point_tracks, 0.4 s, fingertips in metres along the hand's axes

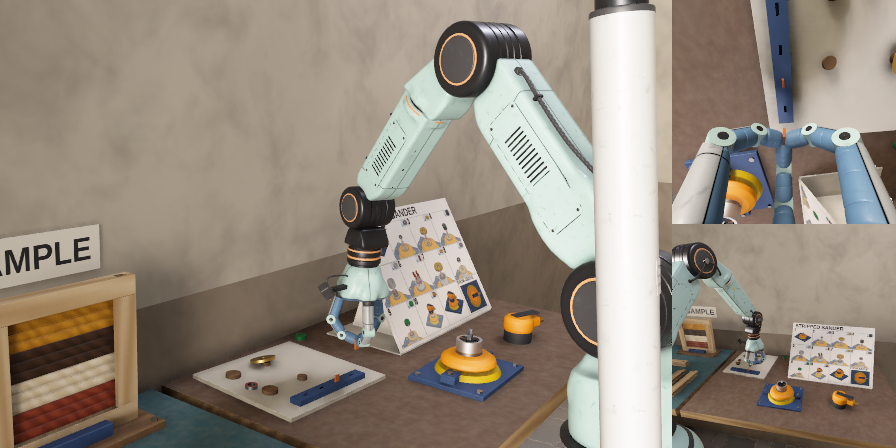R 41 215 1261, -5 98 20, -25 -21 95, 1, tips 0 -9 133, 8 5 133, -6 3 132. Base. Camera 1365, 3 -98 -18
0: (361.6, 278.5, 1.237)
1: (359.3, 344.9, 1.251)
2: (356.0, 340.6, 1.271)
3 thumb: (0.000, -0.009, 0.133)
4 index: (0.008, 0.005, 0.133)
5 middle: (-0.006, 0.003, 0.132)
base: (0.000, 0.000, 0.000)

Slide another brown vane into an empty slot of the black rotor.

0: (418.3, 263.7, 1.242)
1: (405.7, 327.8, 1.263)
2: (408.8, 324.3, 1.281)
3 thumb: (0.000, -0.007, 0.131)
4 index: (0.005, 0.003, 0.131)
5 middle: (-0.005, 0.003, 0.132)
